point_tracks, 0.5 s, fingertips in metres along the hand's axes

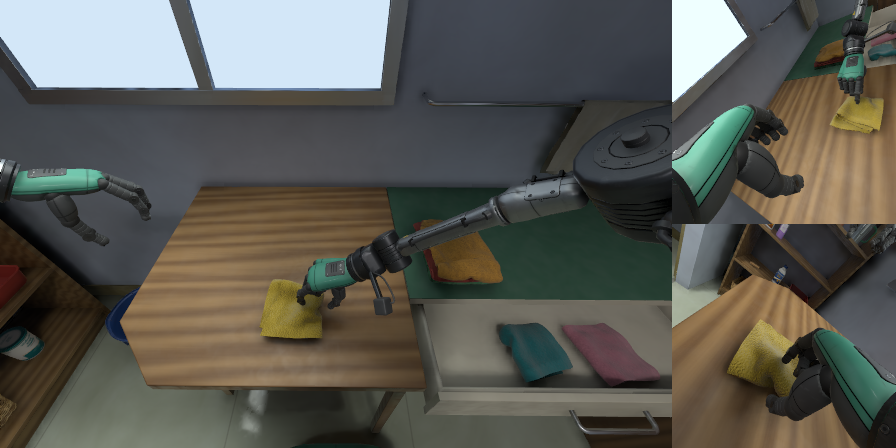R -42 178 605, -23 69 68, -97 -18 -15, 32, tips 15 15 124, 15 79 125, 6 44 75, -10 40 66, -21 39 59. L -376 3 473, 26 69 68, -73 60 -32, 60, tips 15 -9 125, 21 -84 125, 4 -84 125, -13 -84 121, -28 -87 109. Base. Head 0 41. Camera 1375, 0 -71 -70
0: (327.2, 271.4, 0.523)
1: (327.4, 303.3, 0.609)
2: (304.8, 300.3, 0.602)
3 thumb: (0.015, 0.015, 0.124)
4 index: (0.015, 0.079, 0.125)
5 middle: (0.006, 0.044, 0.075)
6 ring: (-0.010, 0.040, 0.066)
7 little: (-0.021, 0.039, 0.059)
10: (55.8, 168.3, 0.391)
11: (98.5, 238.4, 0.460)
12: (143.4, 211.3, 0.486)
13 thumb: (0.015, -0.009, 0.125)
14 index: (0.021, -0.084, 0.125)
15 middle: (0.004, -0.084, 0.125)
16 ring: (-0.013, -0.084, 0.121)
17 little: (-0.028, -0.087, 0.109)
base: (0.000, 0.000, 0.000)
head: (-0.001, 0.720)

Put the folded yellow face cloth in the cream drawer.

0: (315.7, 275.8, 0.532)
1: (327.8, 306.4, 0.617)
2: (305.2, 305.2, 0.617)
3 thumb: (0.015, 0.014, 0.124)
5 middle: (0.006, 0.044, 0.074)
6 ring: (-0.011, 0.040, 0.066)
10: (55.7, 168.1, 0.391)
11: (98.4, 238.3, 0.460)
12: (143.4, 211.0, 0.486)
13 thumb: (0.015, -0.010, 0.125)
17 little: (-0.028, -0.086, 0.109)
head: (-0.002, 0.720)
